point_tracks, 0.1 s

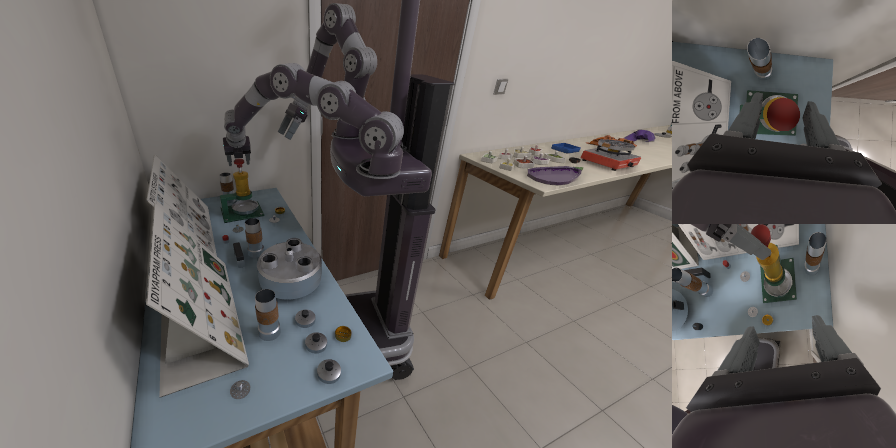R -215 -384 1353, -50 84 20, -47 -46 76, 75. L -394 -255 1293, -20 43 88, 95 -14 28, 58. Base. Camera 690, 2 -86 -52
0: (297.8, 106.6, 1.329)
1: (288.2, 135.2, 1.317)
2: (280.4, 129.8, 1.389)
10: (235.6, 140.7, 1.187)
11: (247.8, 159.3, 1.304)
12: (227.9, 160.8, 1.282)
base: (0.000, 0.000, 0.000)

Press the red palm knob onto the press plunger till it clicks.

0: (297.7, 106.7, 1.329)
1: (288.1, 135.3, 1.317)
2: (280.4, 129.8, 1.389)
10: (235.6, 140.7, 1.187)
11: (247.7, 159.2, 1.304)
12: (227.8, 160.8, 1.282)
